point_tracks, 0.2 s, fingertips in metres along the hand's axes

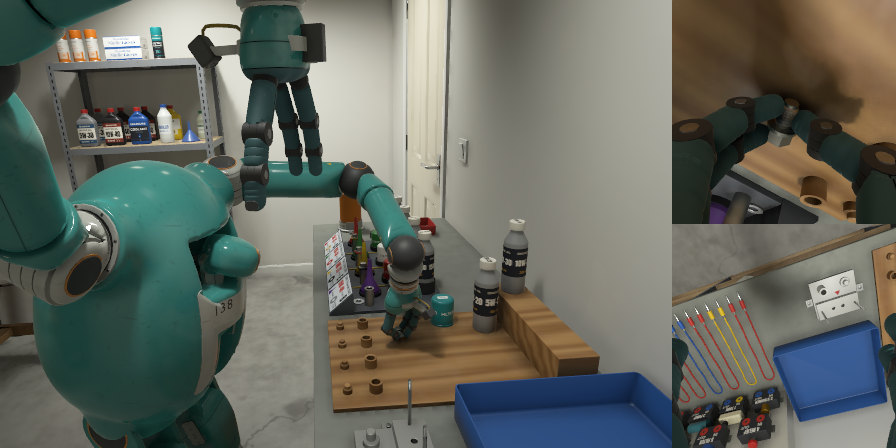R -50 -48 436, 4 96 29, 22 -29 93, 126, tips 0 -75 146, 12 74 147, -12 74 147. L 148 246 1032, 4 80 60, -79 39 -47, 9, tips 0 13 146, 12 -8 146, -12 -17 148. Base. Camera 572, -4 -96 -29
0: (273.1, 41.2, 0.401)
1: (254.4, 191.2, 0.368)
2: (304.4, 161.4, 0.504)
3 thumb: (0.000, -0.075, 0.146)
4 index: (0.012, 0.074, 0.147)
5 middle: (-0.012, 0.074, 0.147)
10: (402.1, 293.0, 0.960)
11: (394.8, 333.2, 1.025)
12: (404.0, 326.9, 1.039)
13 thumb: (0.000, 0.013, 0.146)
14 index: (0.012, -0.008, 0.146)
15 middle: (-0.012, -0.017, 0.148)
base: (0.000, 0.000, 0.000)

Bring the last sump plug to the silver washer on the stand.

0: (273.4, 41.5, 0.401)
1: (254.6, 191.6, 0.368)
2: (304.5, 161.7, 0.504)
10: (402.0, 293.4, 0.961)
11: (395.3, 333.3, 1.026)
12: (403.5, 327.6, 1.038)
13 thumb: (0.000, 0.012, 0.146)
14 index: (0.012, -0.007, 0.146)
15 middle: (-0.012, -0.016, 0.148)
